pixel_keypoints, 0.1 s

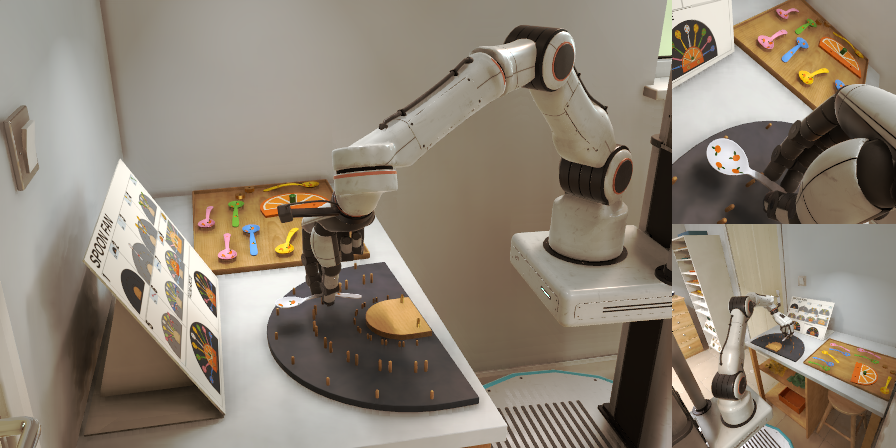R -17 112 1154, 2 91 41, -30 -38 87, 7, tips 21 52 176, 33 81 178, 9 80 178, -14 61 80, -32 60 72. Base. Camera 627, -2 -92 -39

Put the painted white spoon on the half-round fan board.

R489522477493624479490616474t501508498i500497499m499495498r500500500l501500500 B500500500
